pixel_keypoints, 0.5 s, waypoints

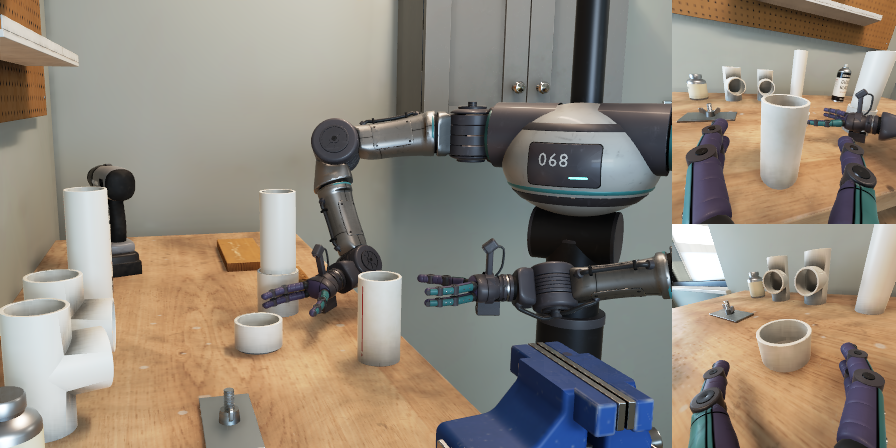R -70 125 1083, -63 31 -71, -77 -11 63, 83, tips 0 -50 96, 8 49 96, -8 49 97. L 127 87 973, -100 0 2, 2 -18 98, 83, tips 0 50 96, 8 -49 97, -8 -49 97. Camera 362, 0 -98 -18

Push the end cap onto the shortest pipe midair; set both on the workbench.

R481603467455659464405638466t500501500i500500500m500500500 L633592504545580495549603514t500494500i500506500m500506500
